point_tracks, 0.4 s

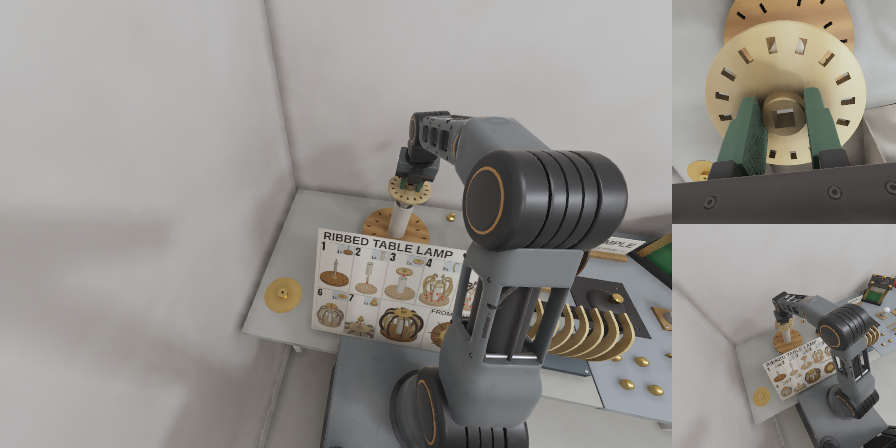R 206 -113 705, 6 45 89, 96 21 -17, 31. Base. Camera 737, 0 -62 -79
0: (420.6, 151.1, 0.598)
1: (400.8, 180.2, 0.709)
2: (419.5, 183.5, 0.701)
base: (0.000, 0.000, 0.000)

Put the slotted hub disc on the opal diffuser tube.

0: (417.1, 162.3, 0.624)
1: (399.9, 188.9, 0.734)
2: (415.1, 191.7, 0.727)
